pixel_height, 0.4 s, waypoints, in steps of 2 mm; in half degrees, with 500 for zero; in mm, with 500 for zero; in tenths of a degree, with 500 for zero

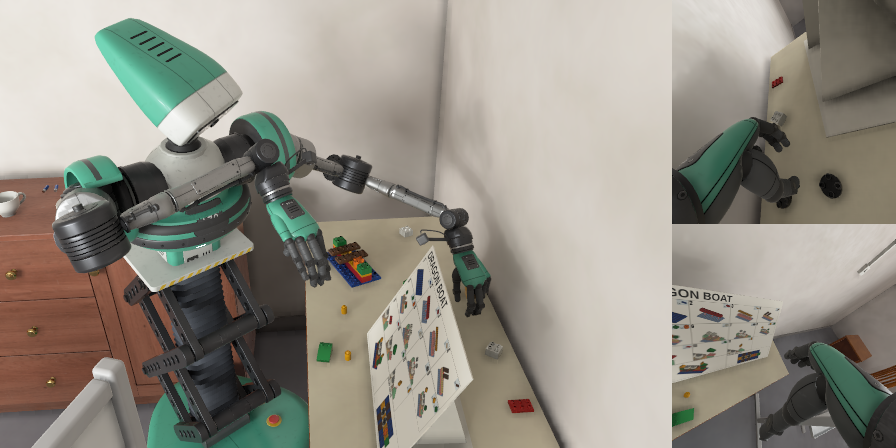R -72 627 932, 0 100 0, 65 0 -76, 96, tips 15 -12 123, 21 106 124, 4 106 125, -13 107 122, -28 104 102. L 309 925 1175, -1 100 1, -37 -1 93, 46, tips 15 -17 124, 24 -77 125, 6 -77 125, -10 -40 66, -22 -39 60. Base. Camera 1700, -1 50 87, 100 2 0

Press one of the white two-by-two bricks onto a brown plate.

R305262537500500500500 L490332383500480499501t500501500i500500500m500500500r500500500l500501500 B500500500
